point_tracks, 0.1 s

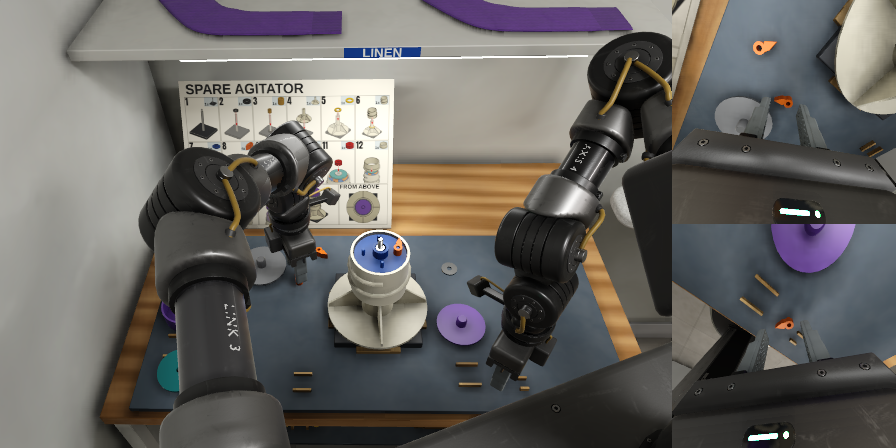R 266 228 826, 2 68 73, 60 -59 54, 46. L -73 80 977, 3 69 73, 40 66 -64, 38. Base. Camera 814, -2 -69 -73
0: (523.2, 327.0, 0.738)
1: (495.9, 384.4, 0.808)
2: (513.8, 353.2, 0.844)
10: (289.9, 221.8, 0.889)
11: (301.1, 277.7, 0.958)
12: (290.2, 255.5, 0.995)
base: (0.000, 0.000, 0.000)

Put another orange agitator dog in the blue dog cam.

0: (523.2, 326.9, 0.738)
1: (496.0, 384.3, 0.808)
2: (513.9, 353.1, 0.843)
10: (289.6, 222.6, 0.891)
11: (300.9, 278.3, 0.960)
12: (290.0, 256.1, 0.997)
